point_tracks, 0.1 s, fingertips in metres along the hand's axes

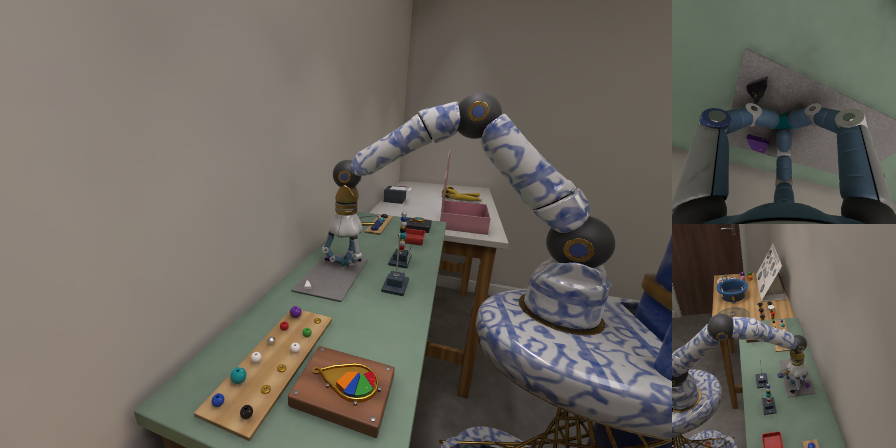R 26 109 893, -1 94 33, -44 29 -85, 13, tips 0 -15 132, 12 7 133, -13 8 133. Base. Camera 405, 1 -95 -32
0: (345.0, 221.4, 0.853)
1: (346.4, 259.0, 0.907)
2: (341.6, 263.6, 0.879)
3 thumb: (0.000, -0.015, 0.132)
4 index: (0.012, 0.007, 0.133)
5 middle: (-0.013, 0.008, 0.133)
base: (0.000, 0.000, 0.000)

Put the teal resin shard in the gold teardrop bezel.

0: (344.9, 221.4, 0.853)
1: (345.5, 259.9, 0.901)
2: (342.6, 262.6, 0.885)
3 thumb: (0.000, -0.012, 0.130)
4 index: (0.009, 0.005, 0.131)
5 middle: (-0.008, 0.005, 0.130)
